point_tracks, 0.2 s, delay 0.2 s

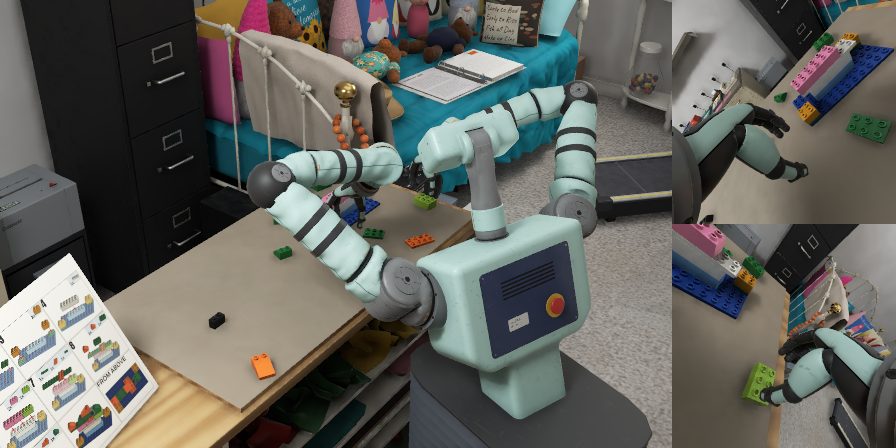R 216 -93 2107, 1 85 53, -51 -45 73, 51, tips 12 7 105, 20 71 105, 5 71 105. L 27 -9 1907, 1 85 52, 82 29 -50, 50, tips 13 -8 105, 20 -70 105, 5 -71 105. Base. Camera 1092, -1 -85 -53
0: (424.3, 142.5, 2.044)
1: (430.2, 191.9, 2.081)
2: (413.6, 179.9, 2.133)
3: (0.012, 0.007, 0.105)
4: (0.020, 0.071, 0.105)
5: (0.005, 0.071, 0.105)
10: (346.7, 171.8, 1.845)
11: (359.7, 223.5, 1.890)
12: (334.1, 214.4, 1.924)
13: (0.013, -0.008, 0.105)
14: (0.020, -0.070, 0.105)
15: (0.005, -0.071, 0.105)
base: (0.000, 0.000, 0.000)

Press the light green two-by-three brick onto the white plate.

0: (424.2, 142.6, 2.044)
1: (430.2, 192.0, 2.081)
2: (413.6, 180.0, 2.133)
4: (0.020, 0.071, 0.106)
10: (346.7, 171.8, 1.845)
11: (361.3, 224.1, 1.888)
12: (332.5, 213.9, 1.927)
13: (0.013, 0.010, 0.103)
14: (0.012, -0.089, 0.104)
15: (0.005, -0.037, 0.066)
